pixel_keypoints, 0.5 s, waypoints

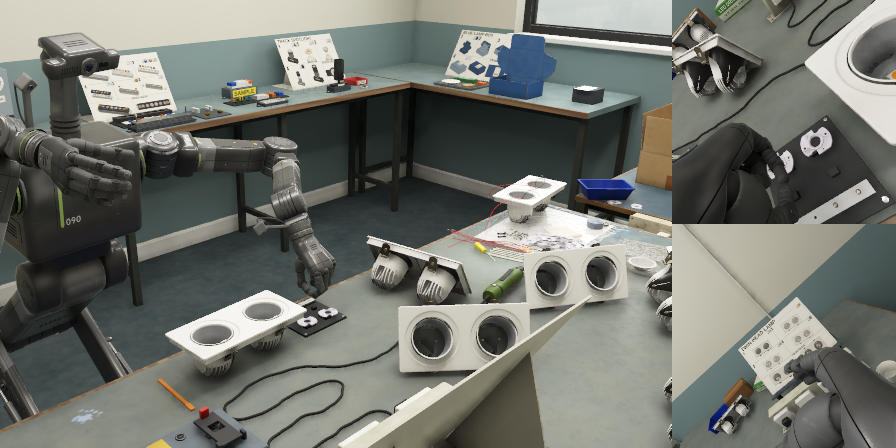R -339 -94 1118, 95 12 28, 22 40 -89, 96, tips 15 -12 123, 21 106 124, 4 106 125, -13 107 122, -28 104 102. L -59 169 1630, -6 90 42, -69 -34 63, 0, tips 18 -37 106, 19 -51 108, 7 -43 68, -9 -41 61, -21 -40 55. Base. Camera 1572, 1 -93 -37

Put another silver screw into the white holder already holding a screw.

R211395500292395500288430500 L492549476483611481490617481t501497499i501502499m500500501r500500500l500500500 B500500500
